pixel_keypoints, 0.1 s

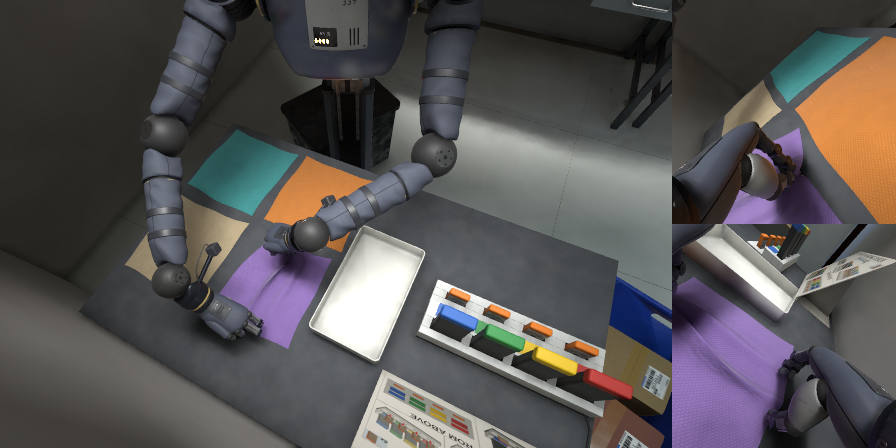R -221 237 876, 8 48 87, 88 39 -29, 52, tips 15 13 124, 24 80 126, 6 80 126, -10 40 66, -21 39 59. L -122 61 944, 5 48 87, 87 41 -28, 0, tips 13 -33 124, 22 -43 123, 7 -45 124, -10 -43 56, -22 -42 50. Base. Camera 891, -6 -48 -88

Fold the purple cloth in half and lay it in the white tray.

R394624506400635504420653506t500500500i500500500m501500500r500500500l500500500 L444501500457537499449530501t505477492i497506497m498508495r500500500l500500500 B500500500
